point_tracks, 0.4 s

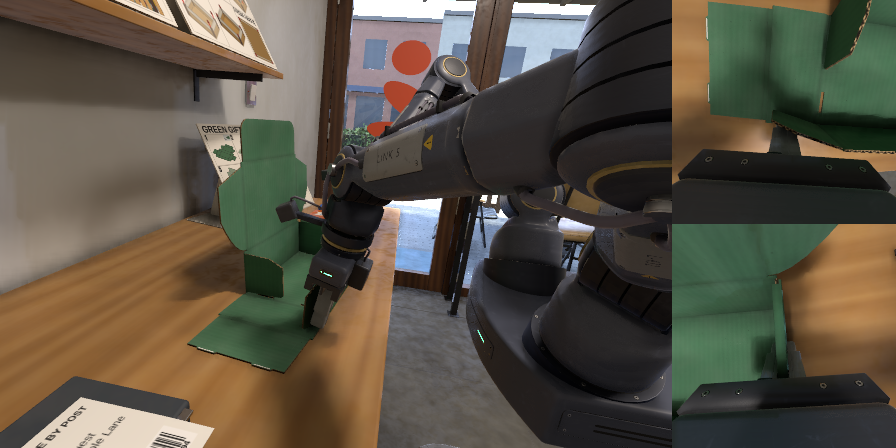R -22 57 812, -50 78 37, 29 -24 92, 9. L -23 138 527, -27 88 39, 30 -30 90, 0. Base. Camera 1125, 9 -96 -28
0: (352.9, 205.7, 0.768)
1: (323.4, 249.8, 0.798)
2: (327.4, 245.9, 0.825)
10: (341.6, 246.7, 0.481)
11: (321.4, 312.7, 0.536)
12: (316.7, 320.0, 0.518)
base: (0.000, 0.000, 0.000)

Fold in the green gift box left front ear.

0: (353.1, 210.1, 0.770)
1: (323.2, 252.6, 0.805)
2: (326.0, 249.9, 0.824)
10: (294.5, 232.7, 0.520)
11: (298.8, 293.2, 0.586)
12: (293.7, 301.0, 0.568)
